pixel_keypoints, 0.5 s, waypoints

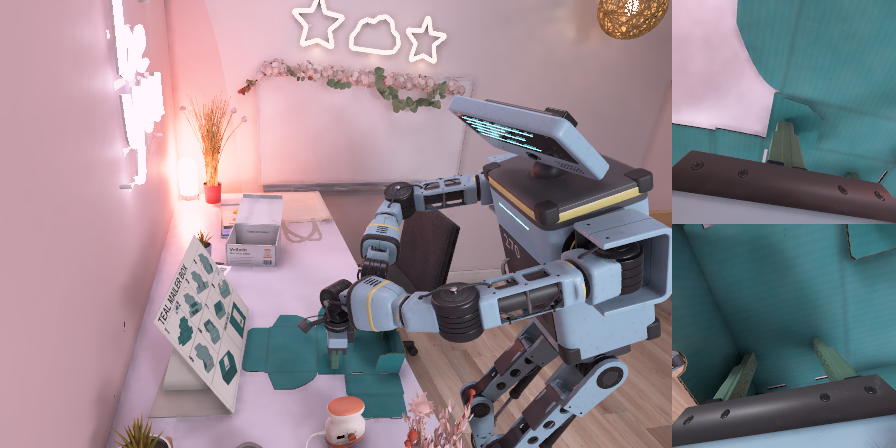R 96 324 1325, -5 92 40, -100 -3 -7, 79. L -4 369 1196, -5 92 40, -6 -40 91, 0. Base. Camera 839, 5 -91 -40

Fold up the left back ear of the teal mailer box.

R535616504550667504514666504 L500641474 B500500500
